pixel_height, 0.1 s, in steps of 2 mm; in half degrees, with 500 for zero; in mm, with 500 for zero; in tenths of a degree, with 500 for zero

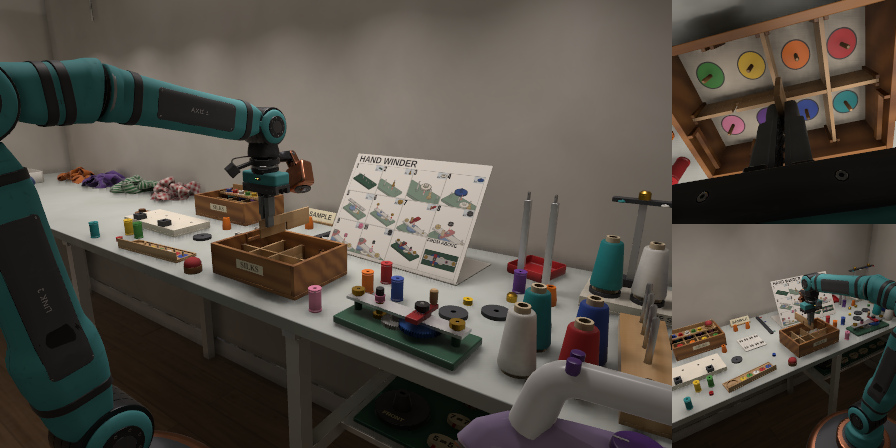R -166 279 1042, 0 100 1, -79 -1 61, 4. Base. Camera 1220, 0 26 96, 100 1 0

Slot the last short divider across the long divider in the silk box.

R276229469499500499496 B500500500
